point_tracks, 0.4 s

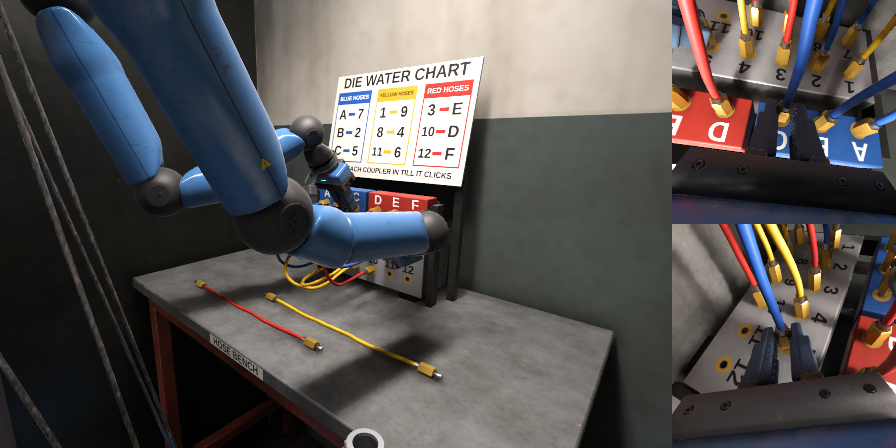R 120 63 868, -20 22 96, -36 -92 14, 18. L 30 -49 925, 42 66 62, -74 -16 66, 18. Base. Camera 384, 1 -97 -22
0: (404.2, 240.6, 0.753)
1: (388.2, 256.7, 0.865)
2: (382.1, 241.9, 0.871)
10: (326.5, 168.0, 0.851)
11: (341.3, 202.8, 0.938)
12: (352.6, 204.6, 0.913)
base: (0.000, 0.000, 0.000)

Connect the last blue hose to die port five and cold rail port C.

0: (405.1, 240.6, 0.757)
1: (387.8, 253.0, 0.870)
2: (384.6, 245.2, 0.873)
10: (327.8, 168.4, 0.855)
11: (345.2, 203.2, 0.936)
12: (351.2, 204.1, 0.923)
base: (0.001, 0.000, 0.000)
